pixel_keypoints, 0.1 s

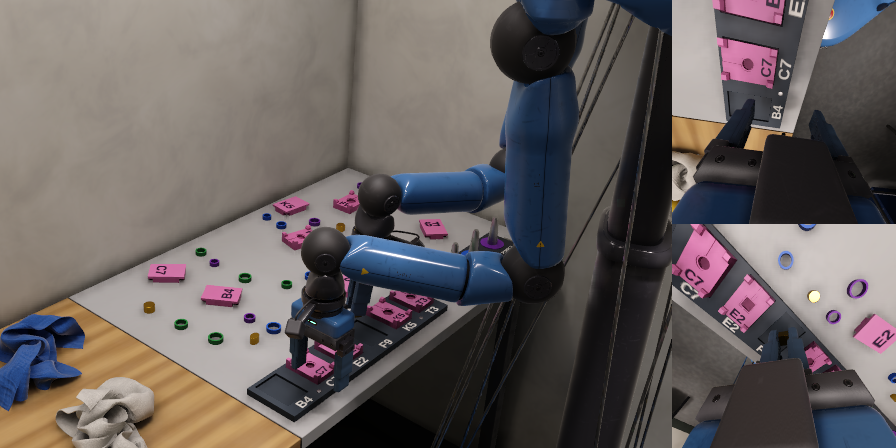R 37 149 1657, -17 89 43, -31 -46 83, 14. L -26 240 1483, -5 89 46, 78 32 -54, 80. Base. Camera 966, 5 -89 -46

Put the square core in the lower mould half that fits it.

R519546483514640484504630478 L486625500 B500500500
